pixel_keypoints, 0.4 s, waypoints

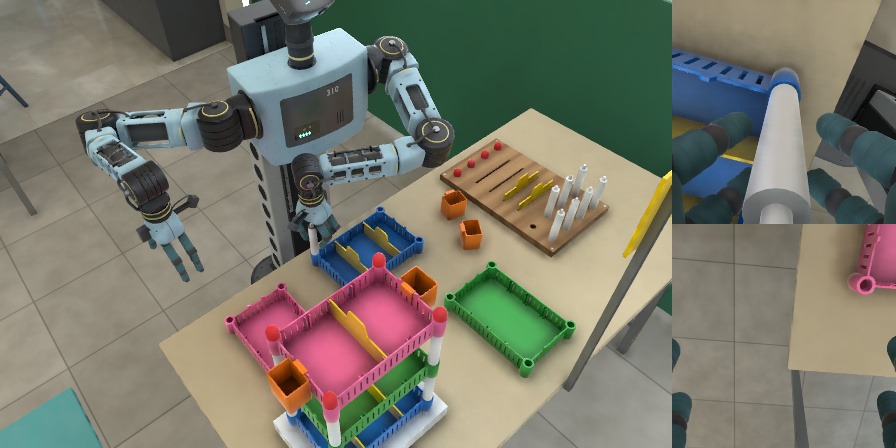R -356 69 1242, 5 67 74, 70 51 -51, 112, tips 19 -66 131, 19 66 131, -19 66 131, -19 -66 131. L -46 29 1436, 9 66 75, -82 -38 43, 35, tips 18 26 131, 19 -25 131, -19 -20 130, -19 20 130. Base. Camera 1144, -5 -68 -74

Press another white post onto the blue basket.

R324490500324522500356569500m500500500r500500500 L484393412478444419501457417t500501500i500500501m500493501r500506501 B500500500
